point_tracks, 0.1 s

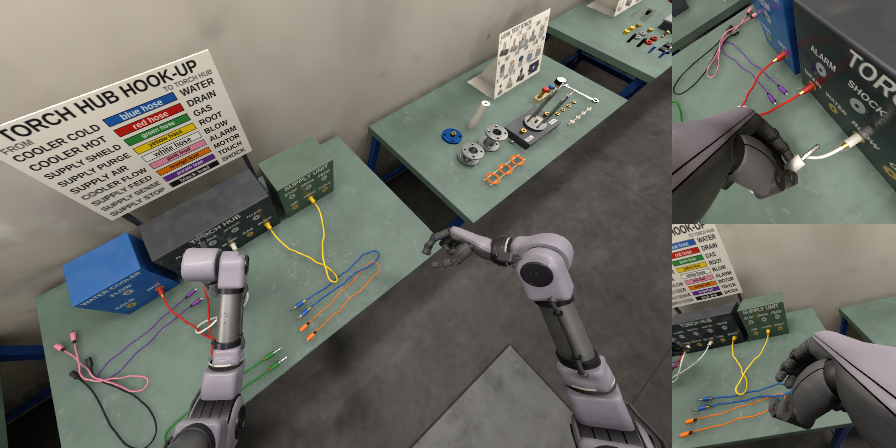R 244 84 622, -63 57 53, -26 -80 55, 23, tips 15 28 124, 22 66 125, 5 66 125, -11 40 66, -27 37 59. L -319 146 756, 33 1 94, 74 -62 -25, 9, tips 15 -33 125, 21 -59 126, 5 -54 126, -12 -43 56, -28 -40 51. Base. Head 0 64. Camera 873, 0 -44 -90
0: (475.1, 230.0, 0.558)
1: (435.2, 263.7, 0.610)
2: (427.1, 249.0, 0.633)
3: (0.015, 0.028, 0.124)
4: (0.022, 0.066, 0.125)
5: (0.005, 0.066, 0.125)
6: (-0.011, 0.040, 0.066)
7: (-0.027, 0.037, 0.059)
10: (198.7, 278.0, 0.643)
11: (234.8, 267.7, 0.753)
12: (228.9, 273.0, 0.760)
13: (0.015, -0.033, 0.125)
14: (0.021, -0.059, 0.126)
15: (0.005, -0.054, 0.126)
16: (-0.012, -0.043, 0.056)
17: (-0.028, -0.040, 0.051)
base: (0.000, 0.000, 0.000)
head: (0.000, 1.116)

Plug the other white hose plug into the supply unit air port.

0: (475.3, 229.9, 0.558)
1: (435.3, 263.5, 0.610)
2: (427.3, 249.0, 0.633)
10: (198.5, 278.0, 0.643)
11: (234.0, 268.4, 0.754)
12: (229.9, 272.1, 0.759)
13: (0.017, -0.051, 0.119)
14: (0.021, -0.050, 0.123)
15: (0.005, -0.045, 0.121)
16: (-0.012, -0.042, 0.056)
17: (-0.027, -0.040, 0.051)
base: (0.012, -0.014, -0.025)
head: (0.001, 1.116)
